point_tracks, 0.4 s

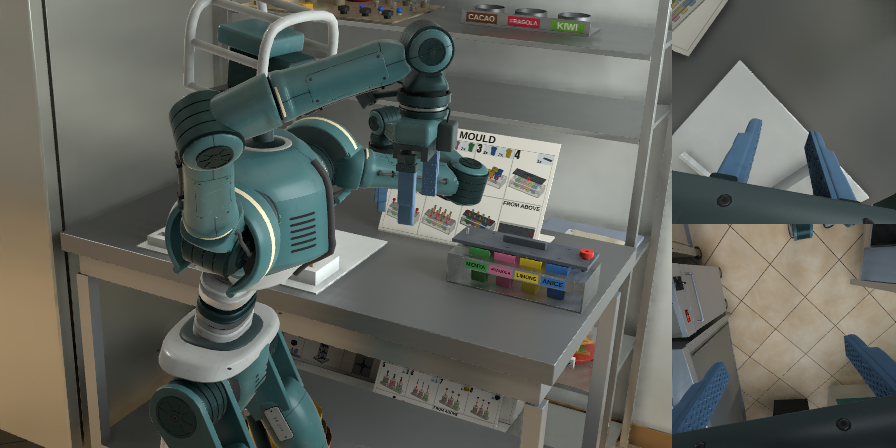R 111 -32 1290, -2 93 37, 33 -34 88, 110. L 106 -54 2282, -3 88 48, 7 48 -88, 42. Base. Camera 930, 2 -93 -36
0: (421.8, 113.3, 1.246)
1: (404.1, 215.6, 1.233)
2: (429.0, 185.0, 1.347)
10: (381.9, 154.8, 2.225)
11: (380.6, 206.6, 2.255)
12: (377.6, 194.7, 2.310)
base: (0.000, 0.000, 0.000)

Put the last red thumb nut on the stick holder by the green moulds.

0: (421.6, 113.3, 1.247)
1: (404.0, 215.5, 1.233)
2: (428.9, 185.0, 1.348)
10: (342.1, 149.2, 2.264)
11: (345.3, 199.4, 2.299)
12: (334.2, 188.1, 2.348)
